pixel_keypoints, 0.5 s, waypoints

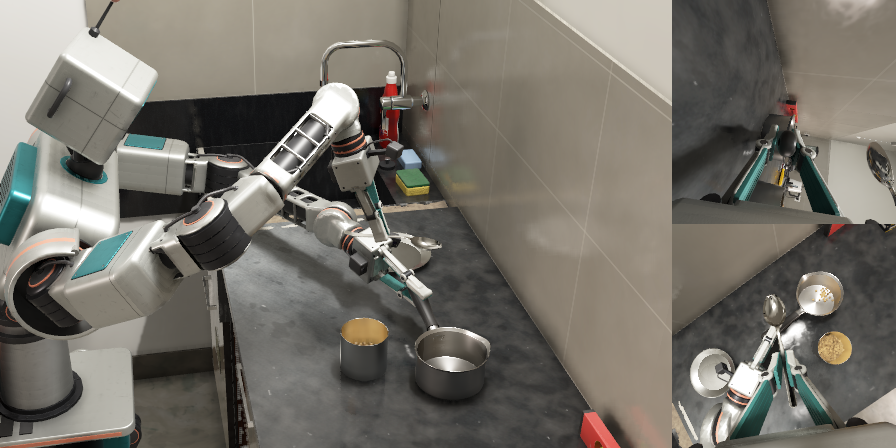R 85 14 1855, 32 84 43, -20 51 -84, 8. L 169 146 1939, 65 55 -52, 8 -73 -68, 21. Camera 2001, 1 -87 -49

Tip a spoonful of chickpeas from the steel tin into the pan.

R524428500544505498542513502 L543556500585587493580626506
